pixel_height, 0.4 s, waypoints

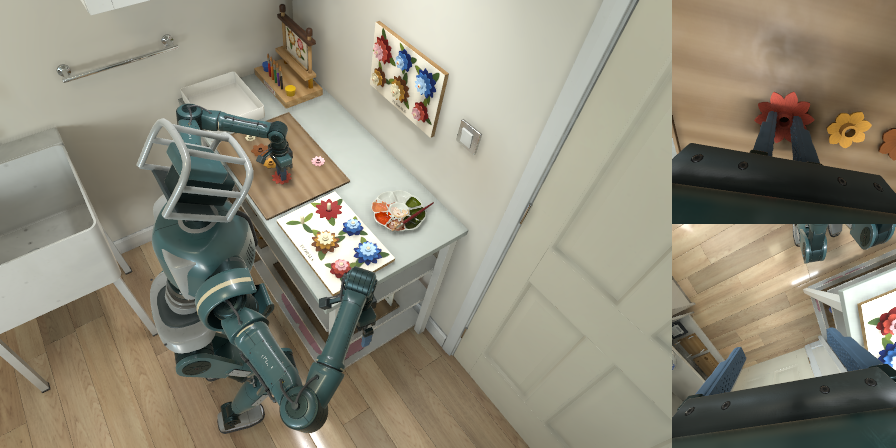R 75 1153 581, -1 100 0, -40 -1 92, 110. L -181 1311 1275, 0 100 -1, -51 0 86, 20. Base. Camera 1335, 2 78 62, 100 -2 0

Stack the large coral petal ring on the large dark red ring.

R355322182 L281165077500500500495 B500500500
